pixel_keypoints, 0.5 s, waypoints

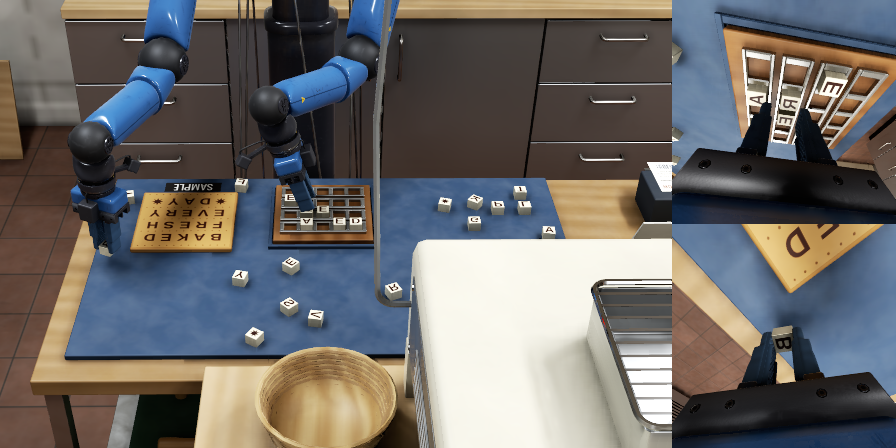R -437 36 1895, 0 81 59, 91 25 -34, 23. L -59 -50 1996, 30 77 56, 1 -59 81, 32. Base. Camera 1203, 1 -81 -58

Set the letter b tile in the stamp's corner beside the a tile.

R321423506323502501332501510 L479408472500474471489500468 B500501500
